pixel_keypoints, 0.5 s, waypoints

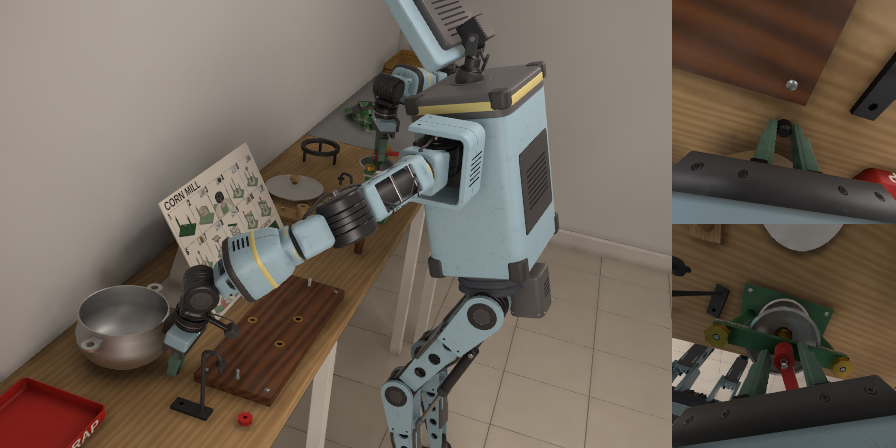R 130 -210 2238, -10 88 47, -16 -48 86, 38. L -328 290 1528, -34 80 50, -28 43 -86, 20. Base. Camera 1020, 10 -88 -47

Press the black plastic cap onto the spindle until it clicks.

R549318491546381491542370491 L355625494339694500344685489 B500500500
